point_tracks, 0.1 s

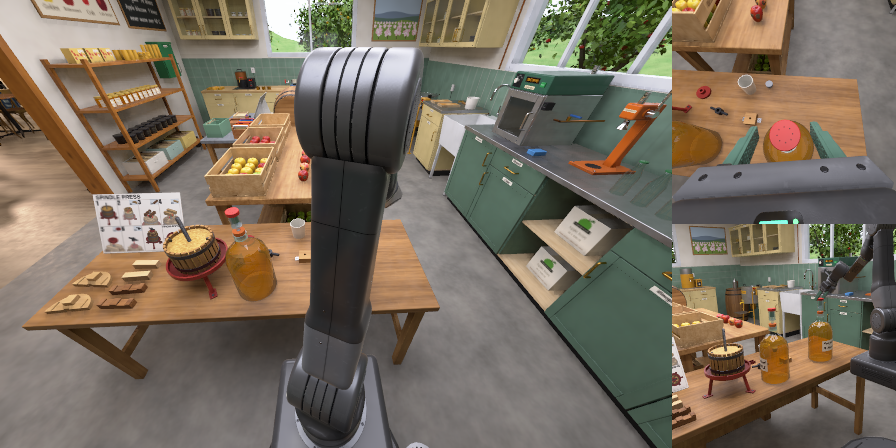R 61 -84 786, -14 22 96, 97 -14 17, 73. Base. Camera 843, 0 -78 -62
0: (360.9, 185.9, 0.670)
1: (339.4, 200.6, 0.778)
2: (364.9, 197.4, 0.794)
base: (0.000, 0.000, 0.000)

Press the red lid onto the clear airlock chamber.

0: (361.1, 185.6, 0.670)
1: (338.7, 200.5, 0.777)
2: (365.9, 197.1, 0.794)
